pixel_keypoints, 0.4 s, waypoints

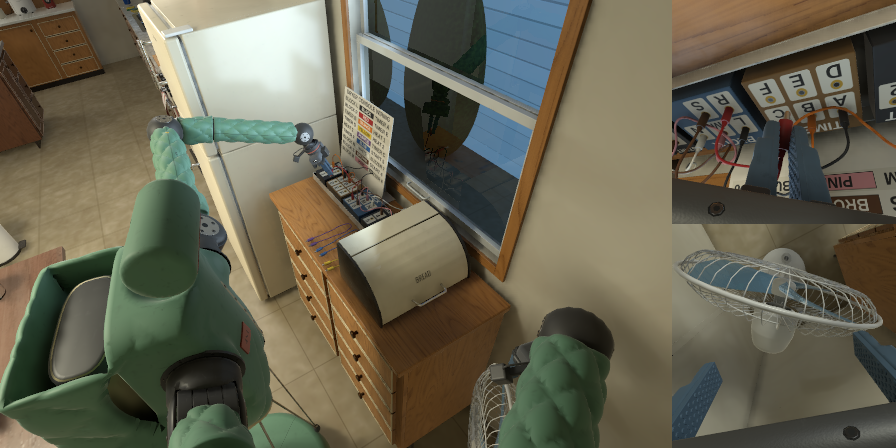R 336 307 674, 9 73 68, -29 -63 72, 110. L -26 -224 1698, 51 63 58, 7 -70 71, 10. Base. Camera 1142, -9 -73 -68

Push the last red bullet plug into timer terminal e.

R717719500 L480403533500425520500428525 B500500500
